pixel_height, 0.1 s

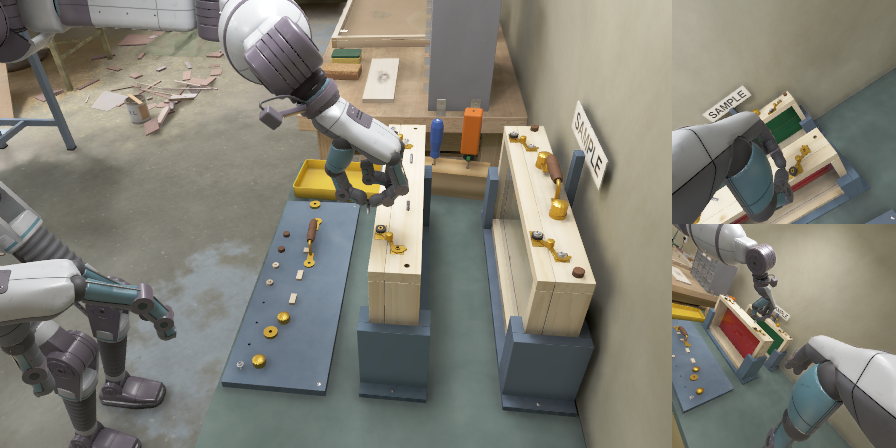R -281 437 360, 27 96 11, 90 -29 33, 119, tips 21 -14 152, 30 130 154, 6 130 155. L 20 483 663, -1 100 1, -99 -2 15, 0, tips 24 -46 132, 27 -69 135, 9 -55 84. Base. Camera 783, -4 62 79, 100 6 0

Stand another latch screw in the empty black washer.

R099348347500500500500t500500500 L379210287499500498500t500499500i500502499m500501501 B500500500
